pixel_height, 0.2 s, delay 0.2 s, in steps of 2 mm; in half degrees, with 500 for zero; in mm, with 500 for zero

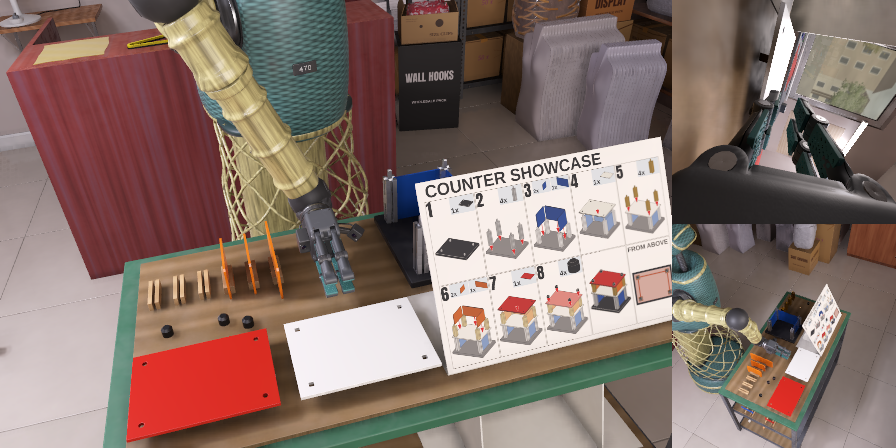R -44 633 762, 24 17 -96, 4 -99 -16, 21. Camera 1491, -4 56 83, 100 8 0

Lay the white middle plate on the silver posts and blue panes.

R337282426499501501500
